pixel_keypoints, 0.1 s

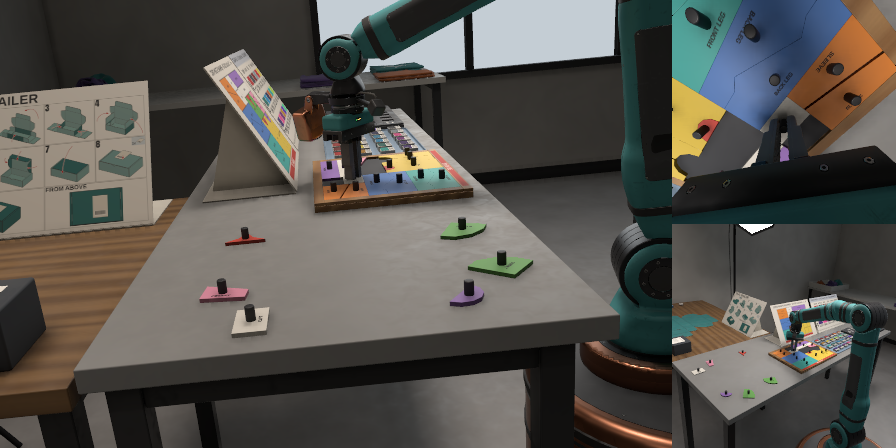R 34 -103 1326, 9 95 29, -60 29 -75, 11. Camera 331, -9 -95 -30

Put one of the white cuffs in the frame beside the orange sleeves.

R511333500522418503510426497
